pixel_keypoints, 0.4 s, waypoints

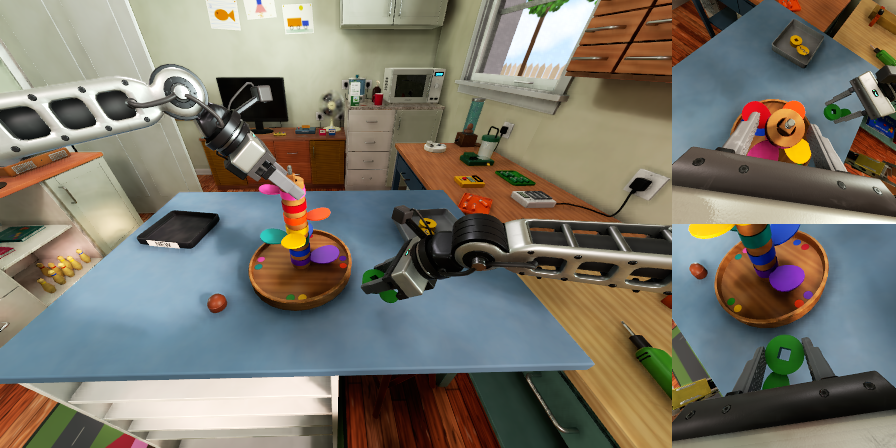R 79 110 455, -54 41 74, 55 -49 68, 49. L -89 -78 441, 58 46 67, 43 53 -73, 66. Base. Head 8 36. Camera 430, 0 -81 -59

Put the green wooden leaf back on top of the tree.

R578505411521553443537527433 L371349397440438425426413430
